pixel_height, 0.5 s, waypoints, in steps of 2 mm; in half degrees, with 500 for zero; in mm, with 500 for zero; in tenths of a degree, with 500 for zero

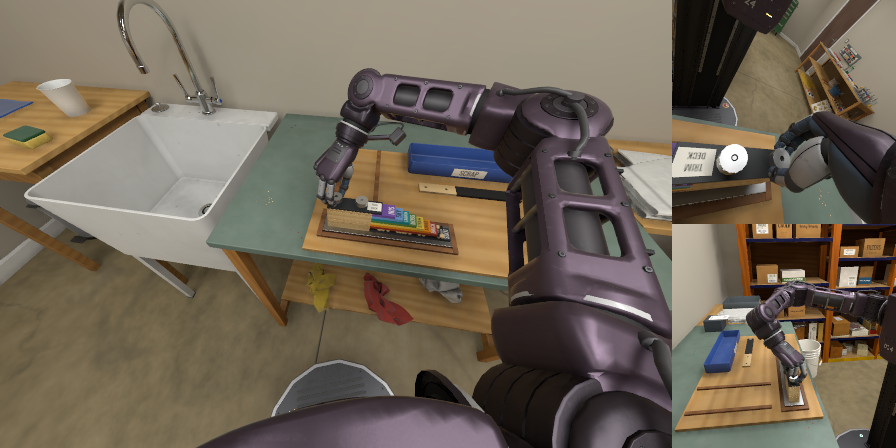R 1 346 348, -1 100 0, -69 0 -72, 19, tips 13 24 104, 21 55 105, 5 55 105, -8 35 47, -18 35 43. Base. Camera 1304, 0 79 62, 100 0 0

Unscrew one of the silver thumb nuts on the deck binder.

R336196479500512500505t500497500i500503500m500503500r500500500l500500500 B500500500
